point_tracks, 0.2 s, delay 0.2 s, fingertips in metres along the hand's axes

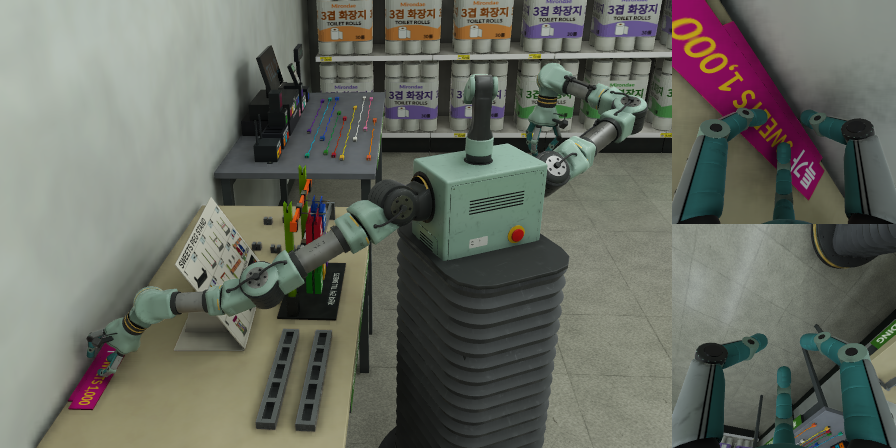R 662 -244 2136, -2 89 46, -100 -6 7, 44, tips 0 -30 147, 26 15 147, -26 15 146. L -597 348 1666, -65 65 40, -75 -62 -22, 45, tips 0 30 146, 26 -15 147, -26 -15 147. Base. Camera 1052, -3 -90 -44
0: (543.7, 113.1, 2.081)
1: (547.4, 149.0, 2.133)
2: (527.5, 148.0, 2.138)
3 thumb: (0.000, -0.030, 0.147)
4 index: (0.026, 0.015, 0.147)
5 middle: (-0.026, 0.015, 0.146)
10: (125.4, 332.0, 1.618)
11: (90.3, 352.1, 1.659)
12: (111.3, 366.7, 1.673)
13 thumb: (0.000, 0.030, 0.146)
14 index: (0.026, -0.015, 0.147)
15 middle: (-0.026, -0.015, 0.147)
base: (0.000, 0.000, 0.000)

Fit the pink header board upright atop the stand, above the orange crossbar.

0: (543.8, 113.1, 2.081)
1: (547.5, 149.1, 2.134)
2: (527.5, 148.0, 2.138)
4 index: (0.026, 0.015, 0.146)
5 middle: (-0.026, 0.016, 0.147)
10: (128.0, 339.1, 1.604)
11: (92.5, 359.1, 1.645)
12: (113.7, 373.8, 1.659)
14 index: (0.025, -0.015, 0.146)
15 middle: (-0.026, -0.015, 0.146)
base: (0.000, 0.000, -0.001)
